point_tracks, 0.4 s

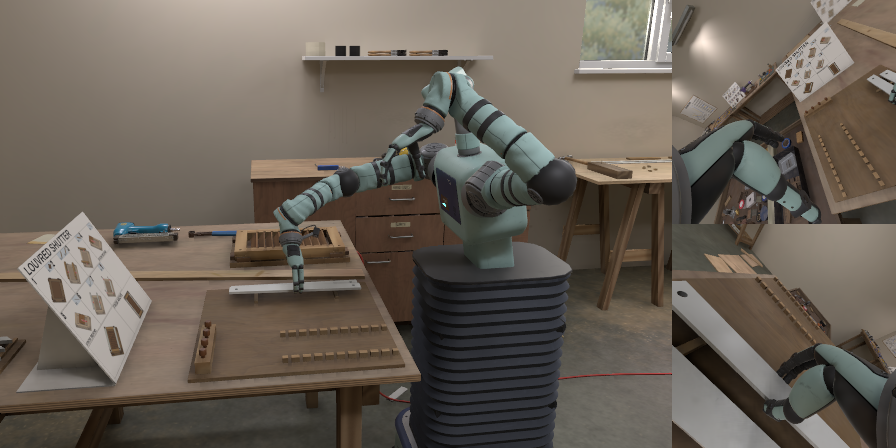R -106 172 1568, 0 96 28, 13 28 -95, 29, tips 13 19 104, 20 60 106, 6 60 105. L 144 -102 1223, 1 96 28, 89 -13 43, 81, tips 13 10 103, 18 -89 104, 3 -90 105. Base. Camera 1441, 0 -96 -28
0: (295.7, 243.9, 1.535)
1: (295.8, 281.9, 1.592)
2: (297.1, 288.8, 1.545)
3: (0.013, 0.019, 0.104)
4: (0.020, 0.060, 0.106)
5: (0.006, 0.060, 0.105)
10: (403.6, 118.9, 1.189)
11: (421.5, 173.2, 1.245)
12: (382.0, 177.7, 1.201)
13: (0.013, 0.010, 0.103)
14: (0.018, -0.089, 0.104)
15: (0.003, -0.090, 0.105)
base: (0.000, 0.000, 0.000)

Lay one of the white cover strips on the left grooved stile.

0: (294.5, 214.5, 1.529)
1: (295.0, 254.6, 1.579)
2: (295.8, 258.8, 1.546)
3: (0.014, 0.031, 0.102)
4: (0.019, 0.053, 0.104)
5: (0.005, 0.054, 0.103)
10: (403.8, 118.9, 1.189)
11: (421.7, 173.2, 1.244)
12: (382.2, 177.7, 1.201)
